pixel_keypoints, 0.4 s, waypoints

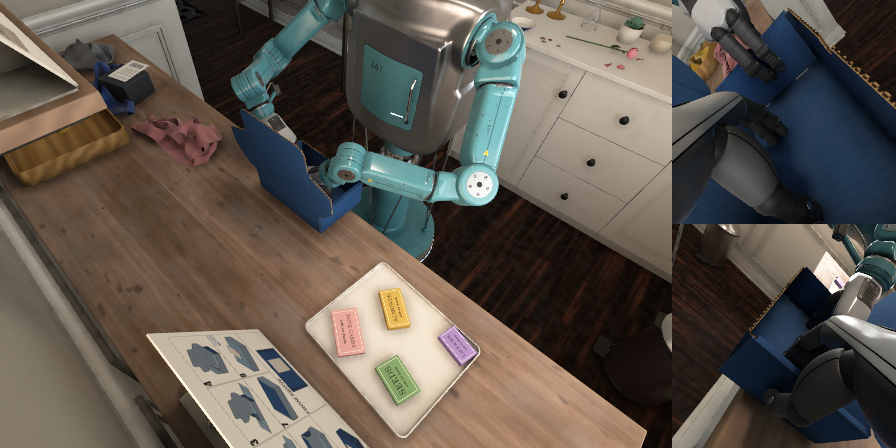R -140 -186 1057, 0 62 78, 71 55 -44, 20, tips 16 34 122, 21 69 125, 4 70 124. L -62 -69 1002, -8 64 76, 82 48 -32, 79, tips 15 2 124, 21 -94 125, 4 -91 125. Base. Camera 1575, 3 -60 -80

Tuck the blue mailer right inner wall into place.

R446349499448399496452404503t501510498i500489498m500494499 L478415507490475508464453505t500497500i500501500m500498500
